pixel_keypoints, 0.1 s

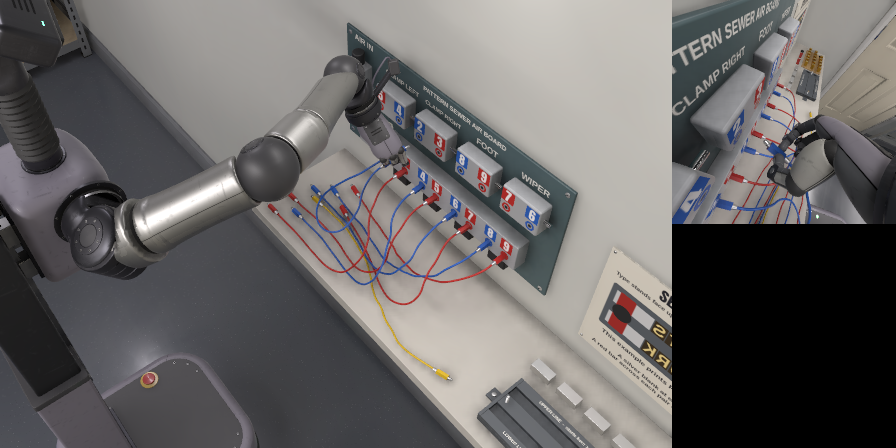R 113 -129 1407, 27 26 93, 42 83 -36, 0, tips 15 29 91, 17 47 92, 5 38 53, -8 36 47. Base. Camera 1269, -4 -63 -77

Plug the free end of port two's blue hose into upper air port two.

R561350502563384503568393505t502511495i501489493m500500501r500500500
